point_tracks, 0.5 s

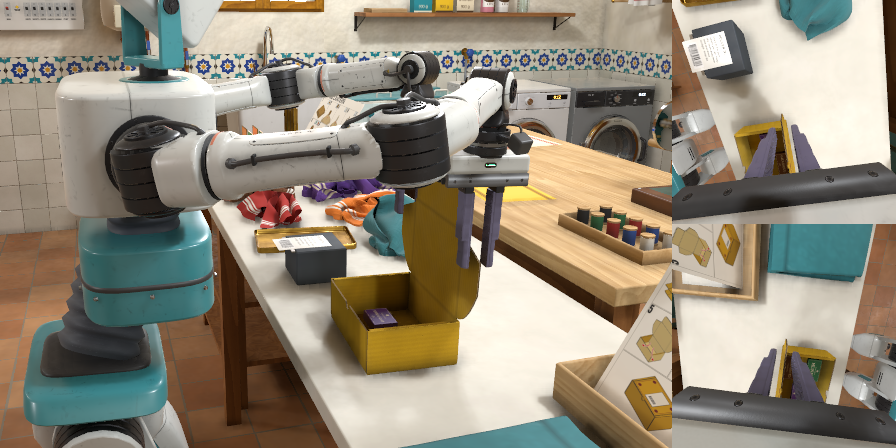R 214 53 1146, -3 96 28, -97 4 -24, 28. L 139 -34 1420, -4 96 28, 97 -2 22, 28. Base. Camera 578, 1 -96 -29
0: (480.8, 181.5, 1.112)
1: (488.1, 256.6, 1.152)
2: (459.3, 258.0, 1.140)
10: (412.4, 143.2, 1.387)
11: (419.8, 205.1, 1.425)
12: (395.9, 205.5, 1.415)
base: (0.000, 0.000, 0.000)

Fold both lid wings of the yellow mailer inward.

0: (480.6, 182.8, 1.113)
1: (479.7, 258.2, 1.149)
2: (467.7, 258.9, 1.144)
10: (411.7, 145.9, 1.388)
11: (412.5, 207.8, 1.423)
12: (402.6, 208.1, 1.419)
